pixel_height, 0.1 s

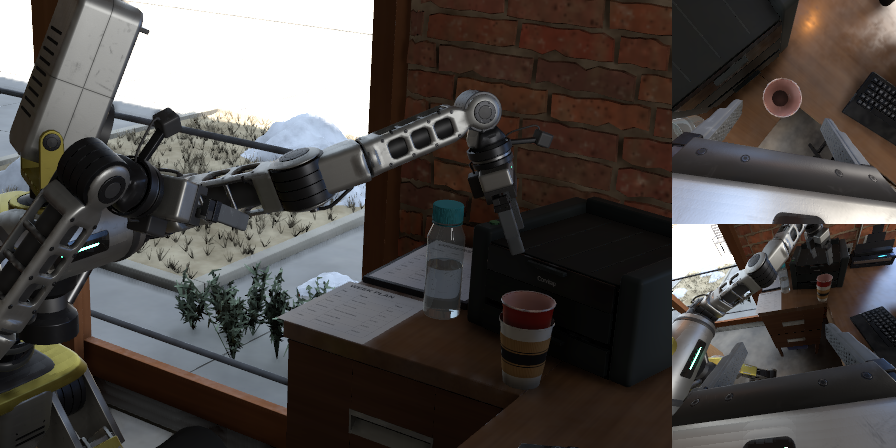R -155 427 1319, 45 45 77, 87 -2 -49, 110. L 305 562 1680, 36 93 -6, -15 0 -99, 110. Camera 817, 1 31 95, 100 -3 0

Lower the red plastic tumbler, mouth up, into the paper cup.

done
